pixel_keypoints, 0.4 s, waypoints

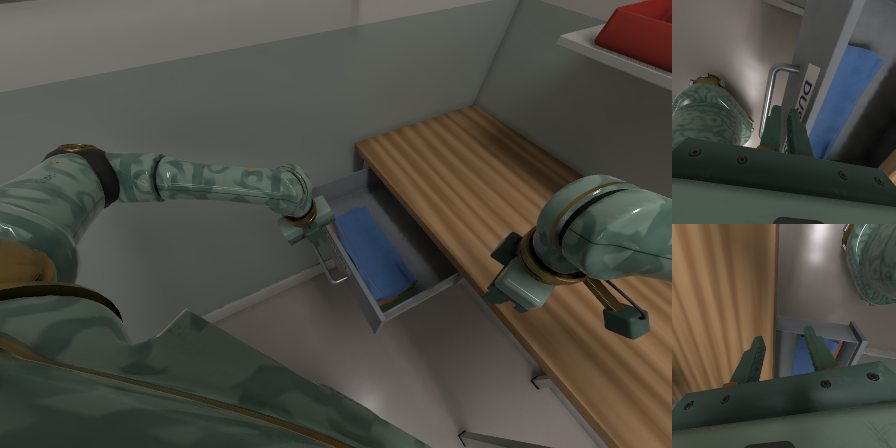R 267 96 410, 15 45 88, -70 67 -22, 50. L -41 38 630, 23 48 85, 86 -50 5, 10. Base. Head 26 54. Camera 1302, 0 -58 -81

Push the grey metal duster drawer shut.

R711555493679566495656614495 L467487510490518508477529508 B500500500
